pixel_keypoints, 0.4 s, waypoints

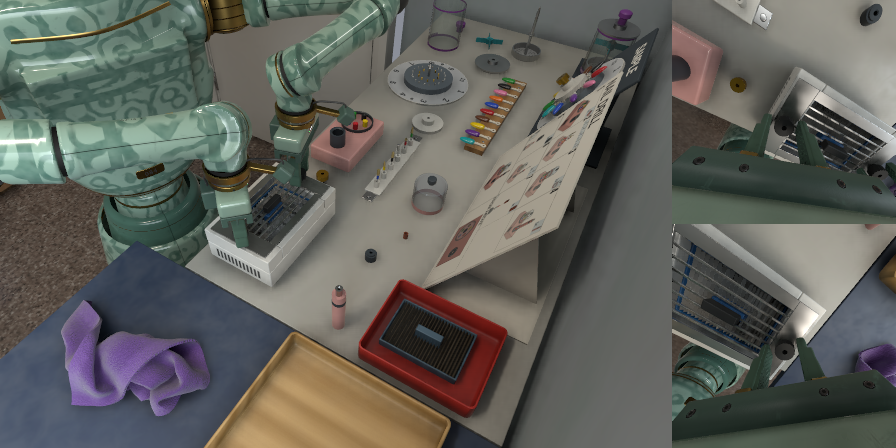R -161 11 831, -1 66 75, 25 73 -64, 35. L -69 -98 929, -2 66 75, -26 72 -64, 35. Base. Camera 725, 1 -66 -75

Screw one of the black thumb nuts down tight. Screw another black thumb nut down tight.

R393432499390501488418517512 L460343499471434503455409496 B500500500
